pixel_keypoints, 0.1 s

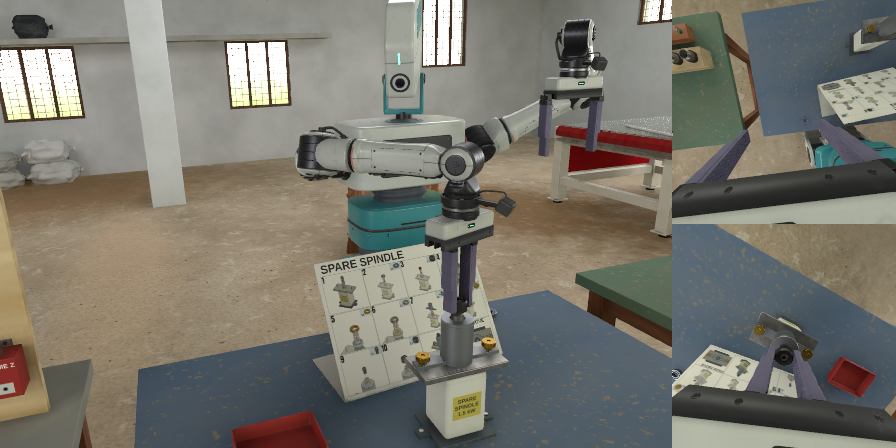R 222 142 963, 4 96 29, -80 20 -57, 32. L 555 -181 1263, 4 96 29, -94 13 -31, 128. Base. Camera 689, -4 -96 -29

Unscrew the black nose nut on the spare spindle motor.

R622522500621612494618618506 L734310500 B500500500
